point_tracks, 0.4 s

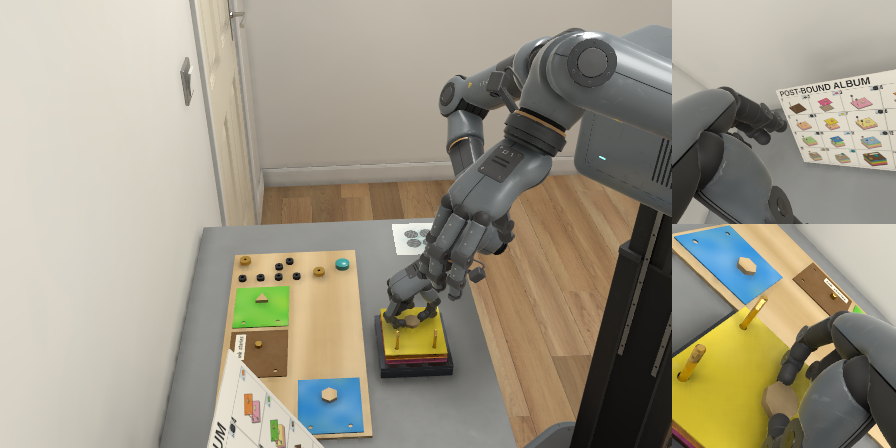R 143 190 1379, 4 82 57, -98 14 -14, 14, tips 18 23 109, 25 64 110, 6 45 64, -14 43 56. L 152 33 800, 3 82 58, 79 -37 49, 96, tips 17 13 122, 29 -106 123, 6 -107 125, -18 -107 121. Base. Camera 1858, -3 -82 -58
0: (409.8, 272.5, 1.311)
1: (417.0, 319.3, 1.382)
2: (400.0, 322.1, 1.377)
3: (0.018, 0.023, 0.109)
4: (0.025, 0.064, 0.110)
5: (0.006, 0.045, 0.064)
6: (-0.014, 0.043, 0.056)
10: (479.5, 159.5, 0.731)
11: (504.4, 232.5, 0.828)
12: (432.7, 272.6, 0.772)
13: (0.017, 0.013, 0.122)
14: (0.029, -0.106, 0.123)
15: (0.006, -0.107, 0.125)
16: (-0.018, -0.107, 0.121)
base: (0.000, 0.000, 0.000)

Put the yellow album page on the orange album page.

0: (409.8, 272.2, 1.311)
1: (418.1, 318.8, 1.382)
2: (398.8, 322.0, 1.376)
3: (0.018, 0.020, 0.109)
4: (0.026, 0.066, 0.110)
5: (0.006, 0.044, 0.064)
10: (479.6, 159.6, 0.731)
11: (504.4, 232.6, 0.828)
12: (432.7, 272.6, 0.772)
